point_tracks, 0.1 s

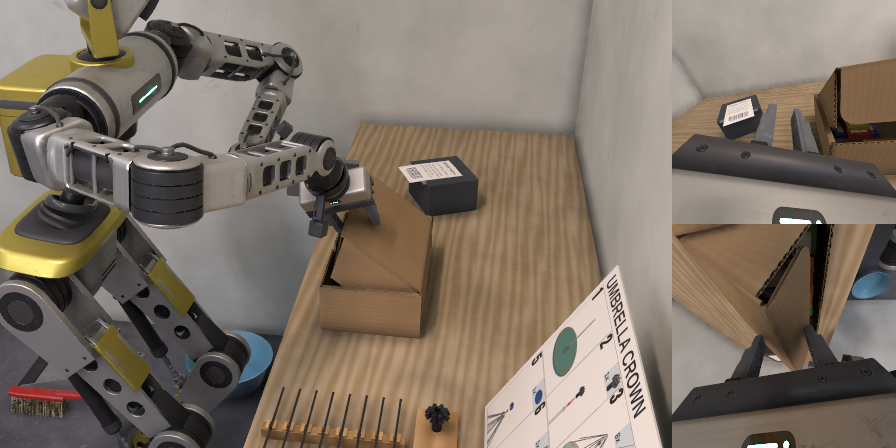R 34 -5 1439, 34 47 81, -94 19 28, 55. L 31 -100 1646, 100 9 -2, -9 80 -60, 22. Base. Camera 858, -1 -87 -49
0: (330.7, 183.9, 1.341)
1: (376.8, 215.6, 1.428)
2: (334.5, 224.3, 1.450)
10: (289.1, 165.1, 1.649)
11: (350.3, 179.2, 1.634)
12: (352.0, 162.6, 1.659)
base: (0.000, 0.000, 0.000)

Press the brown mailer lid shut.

0: (316.9, 197.2, 1.357)
1: (370.0, 223.5, 1.437)
2: (330.8, 237.1, 1.462)
10: (295.5, 162.9, 1.658)
11: (356.3, 179.3, 1.652)
12: (357.8, 159.4, 1.672)
